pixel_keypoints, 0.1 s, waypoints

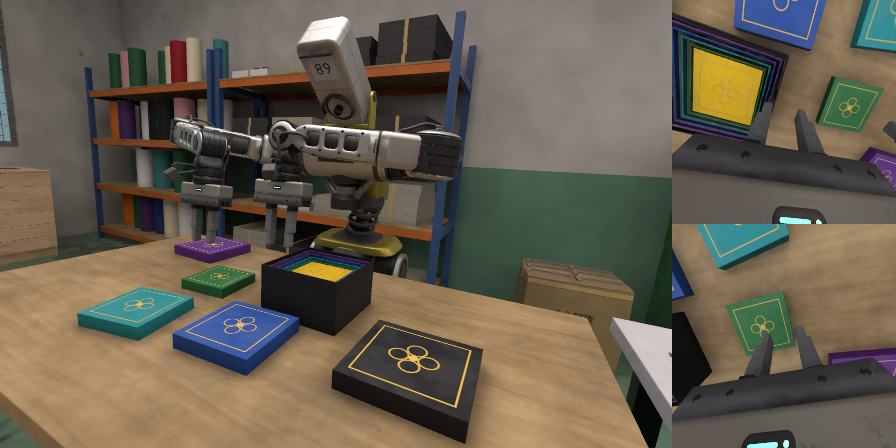R -305 29 764, -10 99 7, -91 -12 39, 32. L -117 33 688, -10 99 8, -92 -12 38, 33. Base. Camera 1097, 5 -98 -19

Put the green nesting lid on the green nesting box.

R364447512369526517353521519 L435434511420515517441522515 B500500500
